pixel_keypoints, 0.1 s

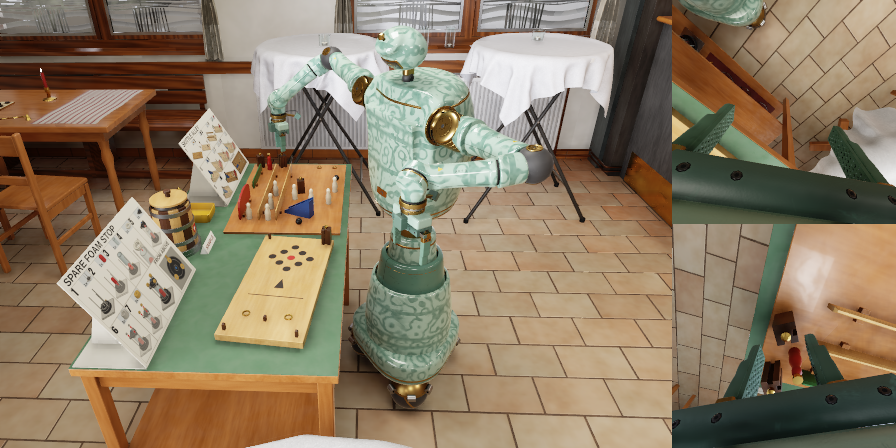R -246 -345 2247, 1 86 51, 45 45 -77, 48. L 197 67 1347, 2 86 51, 47 44 -76, 110. Base. Camera 942, -2 -86 -51

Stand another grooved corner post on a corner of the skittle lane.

R443349502 L575477500 B500500500
